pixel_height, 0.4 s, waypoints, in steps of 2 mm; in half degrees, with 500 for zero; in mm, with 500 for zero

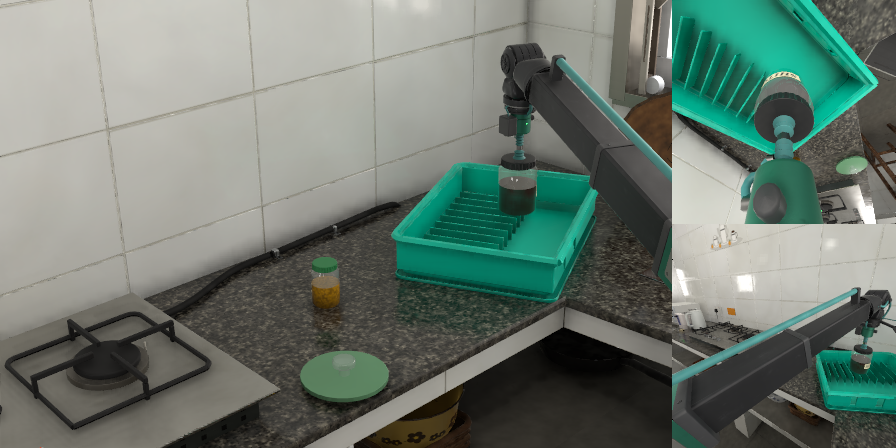R 339 674 1841, 0 100 0, 46 0 -89, 0. Camera 1793, -1 40 92, 100 3 0

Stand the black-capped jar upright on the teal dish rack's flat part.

R542179529500510500500
